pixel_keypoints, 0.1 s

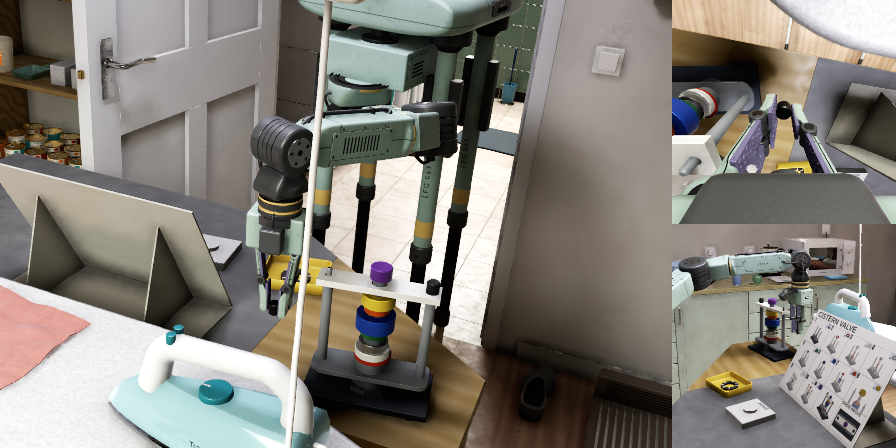R -91 114 1186, -8 90 43, -97 -16 16, 17. Camera 760, 8 -90 -43

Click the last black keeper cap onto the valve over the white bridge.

R459456480464570482445565481
